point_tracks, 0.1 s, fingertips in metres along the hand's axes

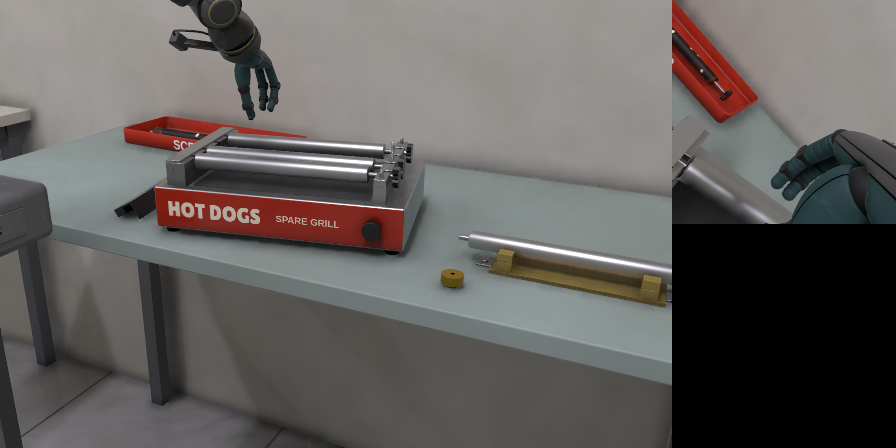R -126 -188 1106, 4 89 46, 43 -43 79, 31, tips 13 18 105, 18 61 105, 3 62 105. Base. Camera 398, 1 -93 -36
0: (250.0, 31.7, 1.051)
1: (249.0, 111.8, 1.086)
2: (265.4, 102.5, 1.127)
3 thumb: (0.013, 0.018, 0.105)
4 index: (0.018, 0.061, 0.105)
5 middle: (0.003, 0.062, 0.105)
base: (0.000, 0.000, 0.000)

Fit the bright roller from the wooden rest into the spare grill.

0: (272.0, 36.4, 1.002)
1: (268.7, 120.4, 1.034)
2: (285.2, 110.9, 1.075)
3 thumb: (0.013, 0.017, 0.105)
5 middle: (0.003, 0.061, 0.105)
